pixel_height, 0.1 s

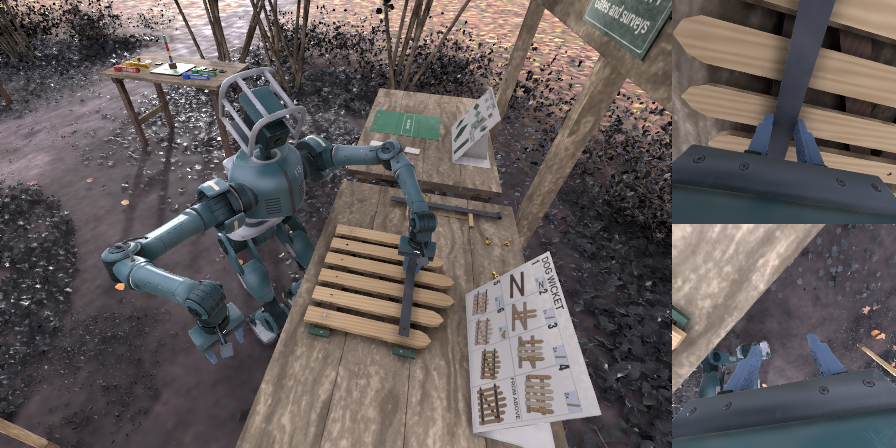R -255 781 383, -1 100 0, -70 0 -71, 64. L 272 850 703, 0 100 0, -97 0 25, 30. Base. Camera 922, 1 68 73, 100 -2 0

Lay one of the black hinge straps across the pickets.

R226346141 L410268068499500500471 B500500500
